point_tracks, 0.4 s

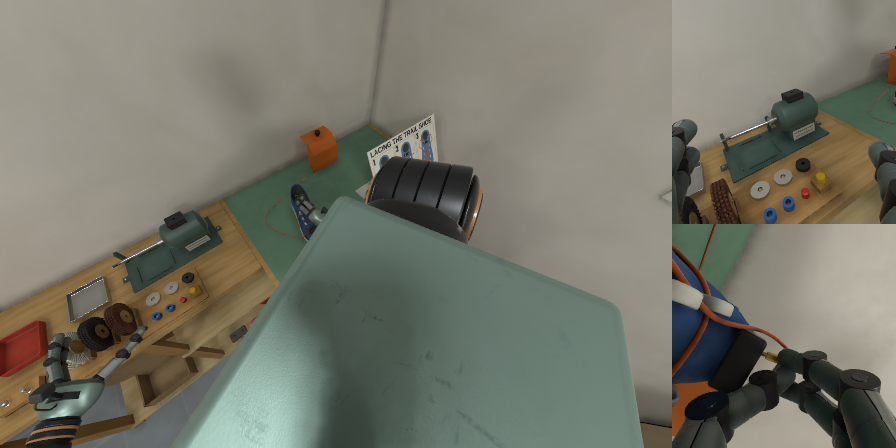R -139 -100 900, -66 -67 35, -41 -7 -91, 0, tips 0 0 142, 12 3 145, -12 -1 144. L -538 260 515, -20 -70 68, 97 -2 26, 126, tips 0 75 145, 12 -74 147, -12 -74 147. Base. Head -62 57. Camera 1650, 0 -54 -84
0: (319.2, 217.8, 0.859)
1: (301.7, 198.5, 0.909)
2: (299.0, 197.6, 0.891)
3: (0.000, 0.000, 0.142)
4: (0.012, 0.003, 0.145)
5: (-0.012, -0.001, 0.144)
10: (68.9, 401.2, 0.434)
11: (138.8, 331.6, 0.534)
12: (60.3, 341.1, 0.497)
13: (0.000, 0.075, 0.145)
14: (0.012, -0.074, 0.147)
15: (-0.012, -0.074, 0.147)
base: (0.000, 0.000, 0.000)
head: (-1.089, 0.998)

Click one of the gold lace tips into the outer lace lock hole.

0: (320.3, 220.6, 0.868)
1: (303.0, 201.9, 0.922)
2: (300.2, 201.1, 0.904)
3: (0.000, 0.022, 0.126)
4: (0.012, -0.018, 0.133)
5: (-0.012, -0.019, 0.133)
10: (69.1, 400.5, 0.434)
11: (138.9, 331.1, 0.535)
12: (60.5, 340.5, 0.497)
head: (-1.087, 0.999)
